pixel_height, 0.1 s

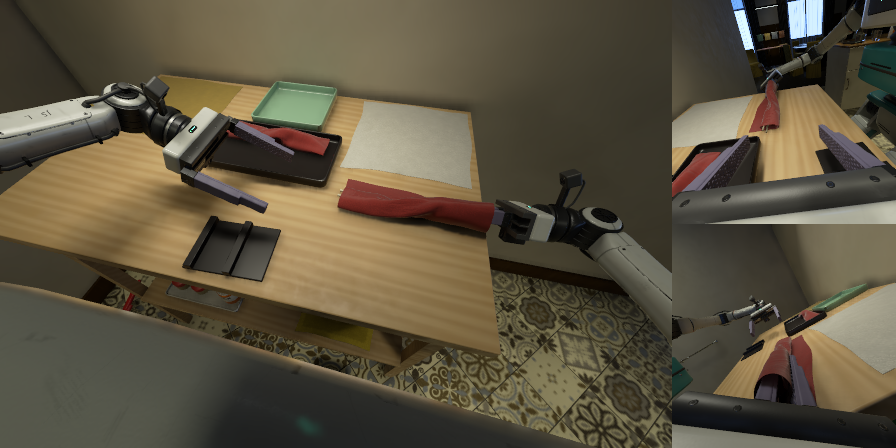R 204 395 323, -97 7 24, 23 61 76, 15. L -115 342 351, 89 41 -22, -24 1 -97, 126. Base. Head 14 54. Camera 422, 0 81 58, 100 0 0

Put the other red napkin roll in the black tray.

R439205030484501503499 B500500500
